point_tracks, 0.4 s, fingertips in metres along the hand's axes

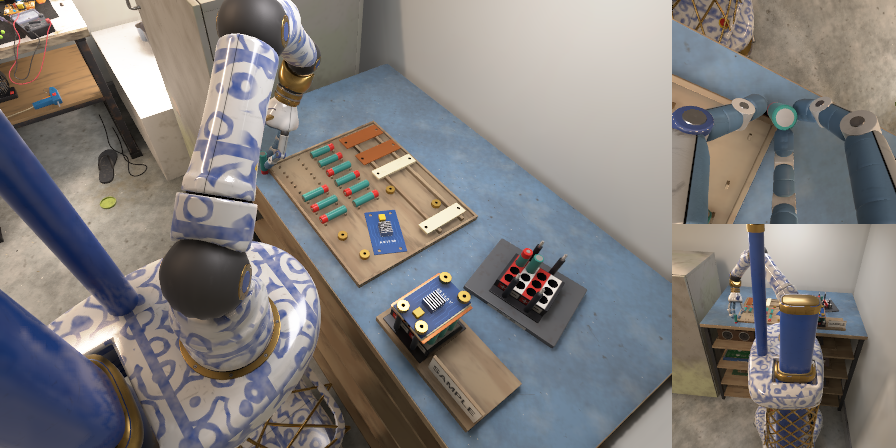R -172 -161 1006, -41 76 50, -54 -64 55, 24, tips 0 -25 147, 14 9 147, -16 9 146. Base. Camera 1597, 2 -61 -79
0: (280.7, 111.1, 0.946)
1: (267.4, 161.1, 0.994)
2: (259.2, 150.9, 1.018)
3 thumb: (0.000, -0.025, 0.147)
4 index: (0.014, 0.009, 0.147)
5 middle: (-0.016, 0.009, 0.146)
base: (0.000, 0.000, 0.000)

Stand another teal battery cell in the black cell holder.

0: (262.9, 108.7, 0.906)
1: (266.1, 159.1, 0.979)
2: (257.2, 147.6, 1.004)
3 thumb: (0.000, -0.022, 0.147)
4 index: (0.018, 0.011, 0.147)
5 middle: (-0.018, 0.011, 0.146)
